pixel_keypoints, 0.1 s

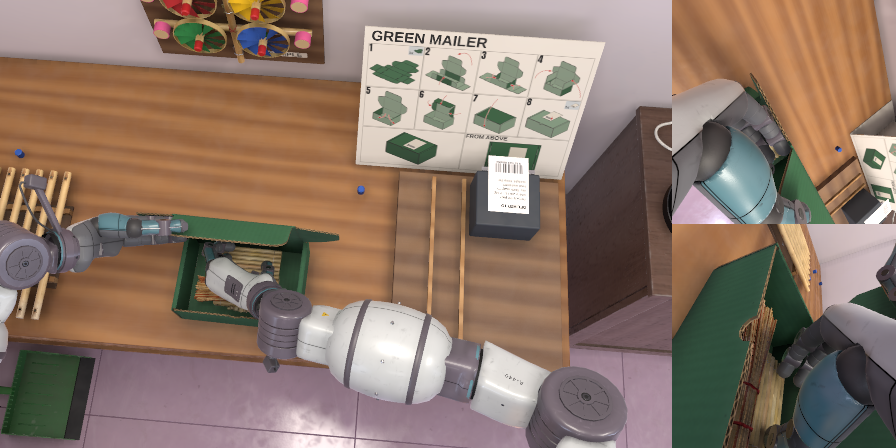R -169 72 1269, 12 -29 95, -94 -33 2, 56, tips 19 20 153, 30 96 154, 6 96 154. L -260 6 1093, 97 -7 22, 22 0 -98, 57, tips 24 -18 154, 29 -94 155, 6 -96 154. Base. Camera 2100, 0 -32 -95

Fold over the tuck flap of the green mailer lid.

R395593509431568509391547509t518498500i501500500m500500500 L264518513340514512342504507t495496499i502496500 B500500500
